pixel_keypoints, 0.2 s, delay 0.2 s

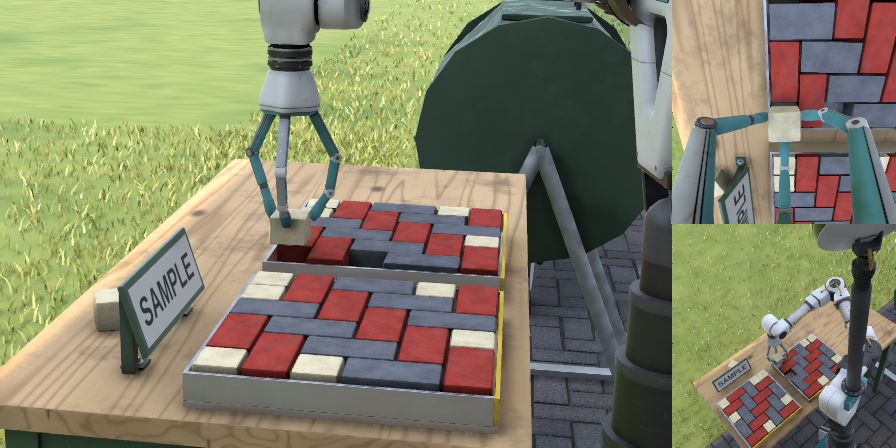R -64 -13 1551, -1 96 28, 78 18 -60, 50, tips 0 -32 198, 30 16 199, -24 15 198. Base. Camera 518, 2 -96 -28

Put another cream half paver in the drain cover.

R453381505438502501467512507t501524494i468477488m524484491 B500500500
